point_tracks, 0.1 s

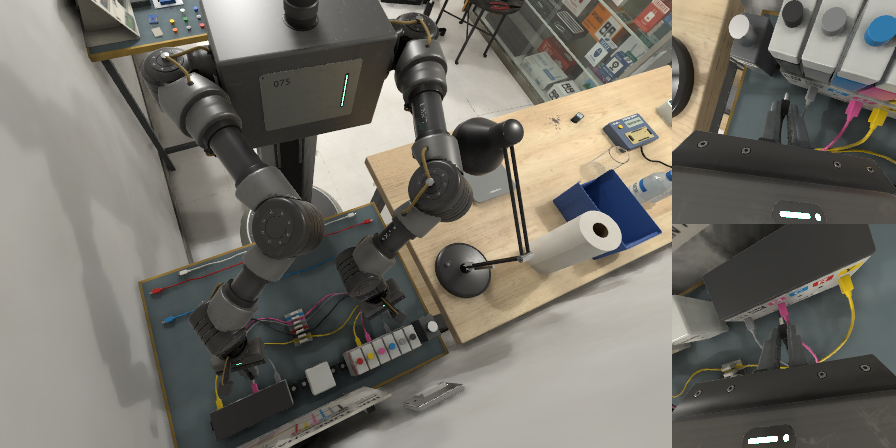R -211 369 854, 11 71 70, -97 23 -8, 11. L 152 242 949, 39 53 75, -83 55 4, 11. Base. Camera 1020, 11 -38 -92
0: (234.9, 350.2, 0.770)
1: (256.2, 370.1, 0.856)
2: (243.9, 373.5, 0.853)
10: (377.0, 294.5, 0.859)
11: (385.3, 313.9, 0.950)
12: (394.8, 307.8, 0.949)
base: (0.000, 0.000, 0.000)

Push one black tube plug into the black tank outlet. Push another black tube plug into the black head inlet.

0: (241.2, 351.9, 0.778)
1: (262.8, 369.6, 0.866)
2: (255.3, 372.8, 0.863)
10: (377.3, 295.1, 0.868)
11: (386.9, 315.4, 0.955)
12: (393.4, 312.3, 0.953)
